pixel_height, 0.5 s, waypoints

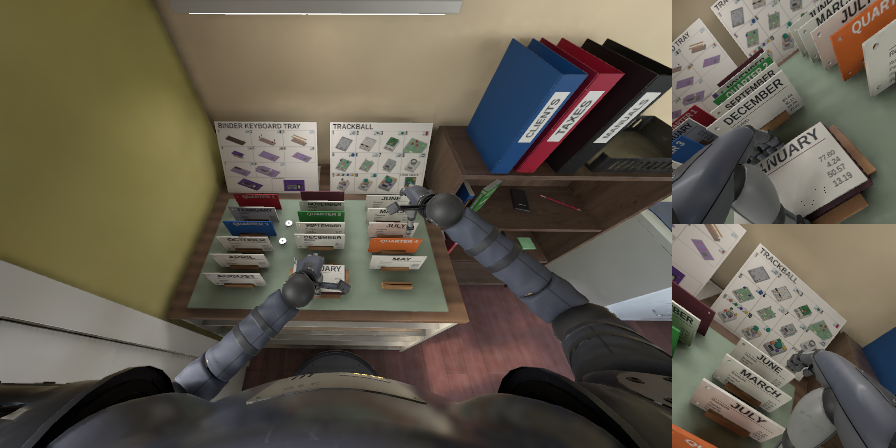R 216 542 435, 0 99 17, 1 -17 99, 96, tips 15 -19 119, 21 113 120, 4 114 121, -13 113 118, -27 107 101. L -54 686 280, 6 100 3, -3 3 -100, 87, tips 15 6 124, 21 -96 125, 4 -96 125, -13 -95 121, -28 -94 108. Base. Head 0 54. Camera 716, 0 81 58, 100 0 0

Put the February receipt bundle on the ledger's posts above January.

R405211174t500500500i500500499m500500500r500500500l499502498 L316263118500500500509t500513495i500485495m500484497r500483497l500486492 B500500500
